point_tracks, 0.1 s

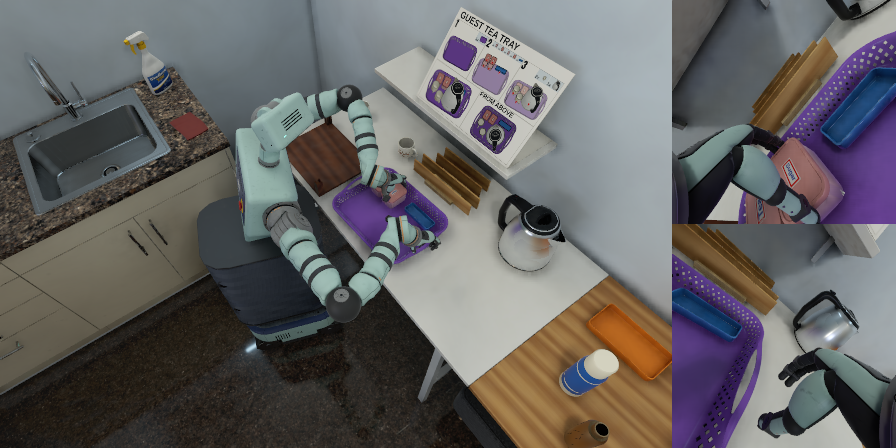R 285 79 1410, 8 56 83, 96 -26 9, 47, tips 12 9 104, 18 69 105, 4 69 105. L 215 -119 1584, 7 49 87, -79 55 -25, 81, tips 12 8 104, 18 -87 105, 3 -87 105. Base. Camera 1318, -8 -56 -83
0: (425.6, 227.0, 1.311)
1: (412.5, 249.9, 1.407)
2: (431.6, 244.5, 1.413)
3: (0.012, 0.009, 0.104)
4: (0.018, 0.069, 0.105)
5: (0.004, 0.069, 0.105)
10: (395.2, 171.2, 1.480)
11: (382.9, 198.0, 1.571)
12: (403.7, 183.4, 1.597)
13: (0.012, 0.008, 0.104)
14: (0.018, -0.087, 0.105)
15: (0.003, -0.087, 0.105)
base: (0.000, 0.000, 0.000)

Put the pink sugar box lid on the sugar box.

10: (394.9, 169.9, 1.486)
11: (384.4, 196.8, 1.575)
12: (402.3, 184.6, 1.599)
13: (0.012, 0.000, 0.106)
14: (0.018, -0.083, 0.106)
15: (0.003, -0.085, 0.106)
